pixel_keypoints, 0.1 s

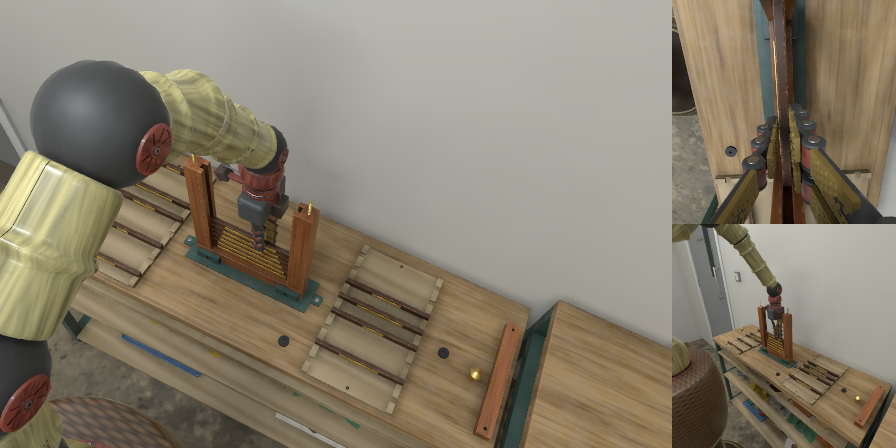R -149 32 1104, -11 55 83, 42 -73 54, 10. Base. Camera 1103, 12 -55 -83

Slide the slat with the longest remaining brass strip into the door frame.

R426472501420536497431510505 B500500500
